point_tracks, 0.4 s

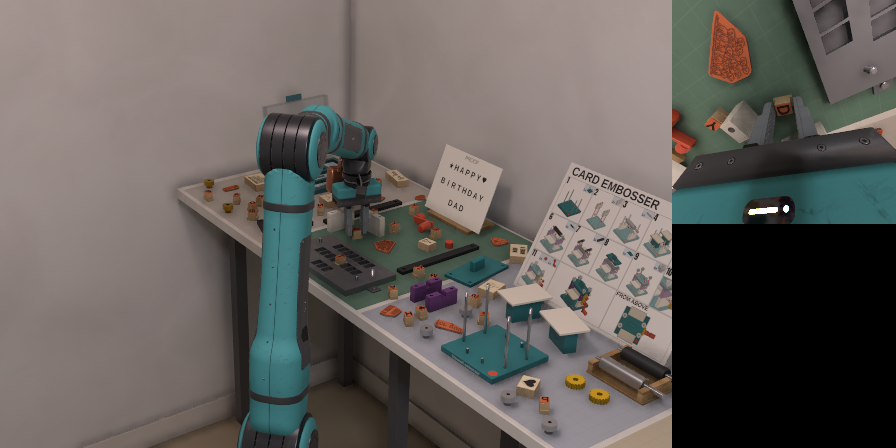R 49 12 2588, -1 91 41, -95 13 -30, 27. Camera 1904, 0 -91 -41
0: (355.9, 182.6, 2.538)
1: (364.2, 226.8, 2.595)
2: (346.1, 229.4, 2.581)

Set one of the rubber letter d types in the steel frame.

0: (355.9, 179.9, 2.535)
1: (359.1, 225.0, 2.588)
2: (351.4, 226.1, 2.582)
